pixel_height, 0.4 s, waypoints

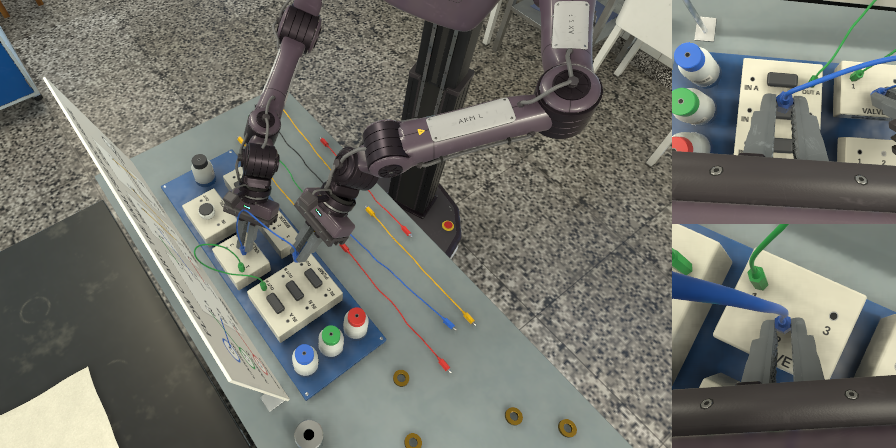R -198 969 541, -23 84 -50, -91 -1 41, 11. L -62 830 447, -50 78 -37, -59 0 80, 12. Base. Camera 1046, 1 85 52, 100 -1 0

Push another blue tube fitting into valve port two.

R244243079500500500515 L296251210500500500488 B500500500
